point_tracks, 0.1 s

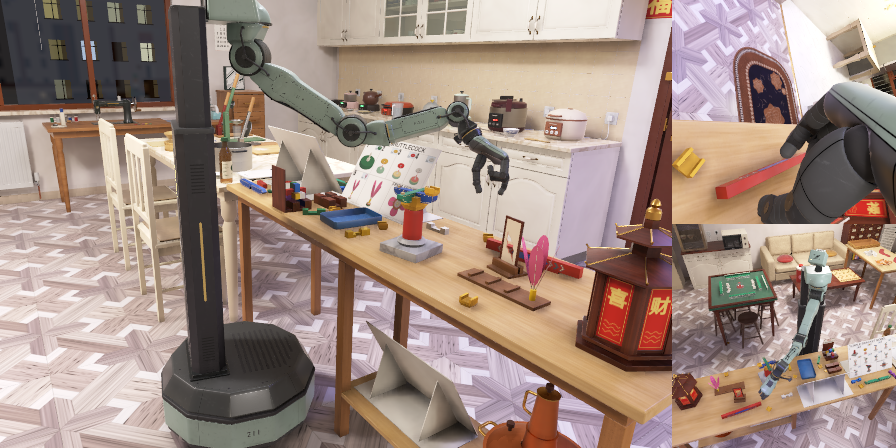R 490 -111 1588, -11 99 -7, 98 9 -19, 29, tips 20 23 149, 20 90 150, 8 53 89, -13 48 80. Base. Camera 556, 2 -95 -31
0: (492.4, 150.8, 1.596)
1: (481.2, 187.3, 1.592)
2: (497.3, 188.5, 1.583)
3: (0.020, 0.023, 0.149)
4: (0.020, 0.090, 0.150)
5: (0.008, 0.053, 0.089)
6: (-0.013, 0.048, 0.080)
base: (0.000, 0.000, 0.000)

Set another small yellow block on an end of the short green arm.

0: (496.1, 153.7, 1.607)
1: (484.4, 190.0, 1.605)
2: (500.4, 191.3, 1.594)
4: (0.019, 0.090, 0.150)
5: (0.008, 0.053, 0.090)
